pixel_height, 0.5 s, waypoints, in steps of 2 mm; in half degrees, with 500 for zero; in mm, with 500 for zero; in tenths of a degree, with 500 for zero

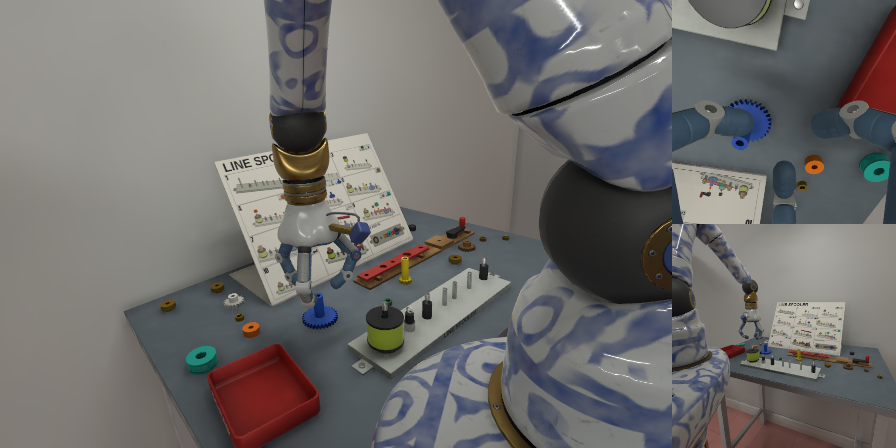R -53 293 499, 0 100 0, -93 0 -38, 45, tips 0 -33 133, 26 15 133, -25 15 133. Base. Camera 1185, -3 35 94, 100 8 0

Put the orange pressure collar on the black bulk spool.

R253305427501481501487t500507498i492495497m508496497 B500500500
